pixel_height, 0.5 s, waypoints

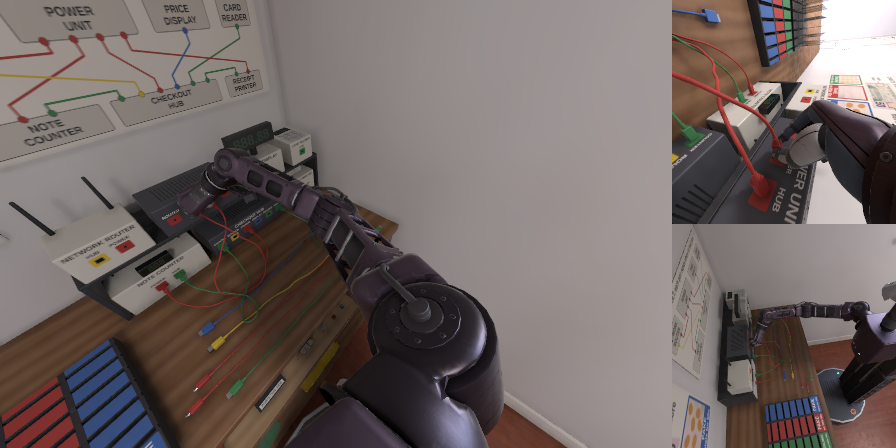R -373 405 450, -52 74 43, -59 5 -80, 0, tips 11 30 105, 14 47 106, 5 38 53, -8 36 47, -18 35 43. Base. Head -52 45. Camera 623, 0 71 71, 100 0 0

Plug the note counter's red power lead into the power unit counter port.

R196211217500500500499t506533483i506467480m500500500r499500500l501499501 B500500500 E501500
